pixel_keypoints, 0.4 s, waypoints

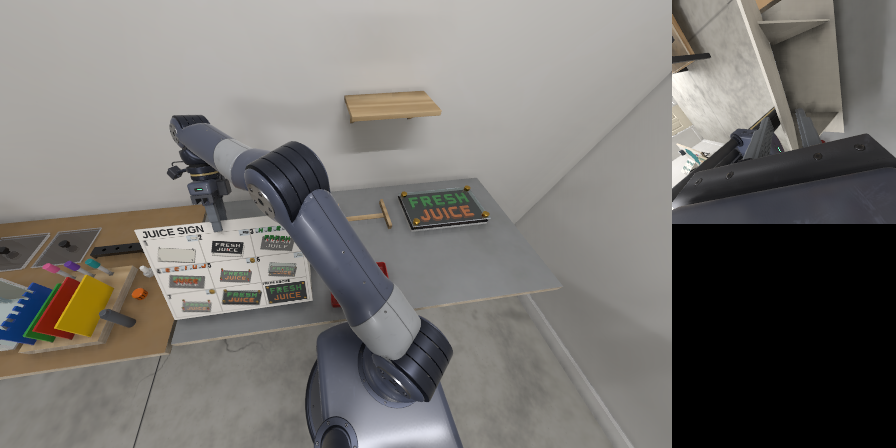R -305 -1 591, 7 91 41, -13 -40 91, 36. Base. Head -8 52. Camera 749, 0 -61 -79

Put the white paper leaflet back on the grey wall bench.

R373436511382509506389497506 E500500
